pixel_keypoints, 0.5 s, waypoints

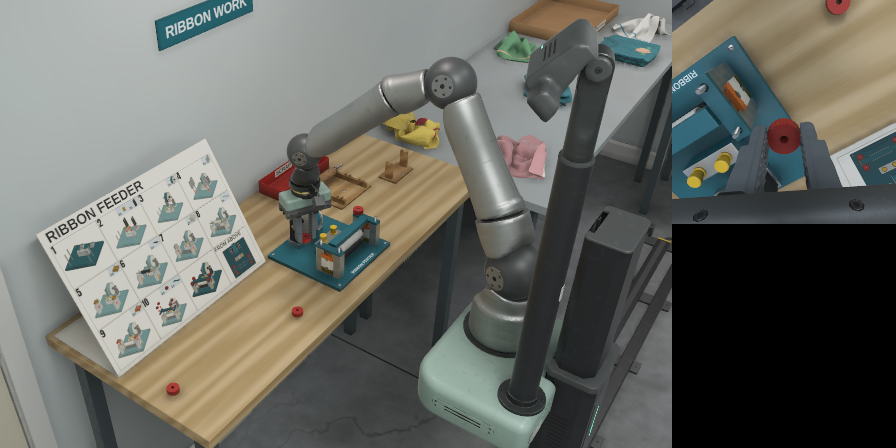R -71 24 1741, -1 81 58, -89 26 -38, 24. Base. Camera 1174, 1 -81 -58

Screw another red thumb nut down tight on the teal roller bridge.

R484445520489502521480514517 B500500500
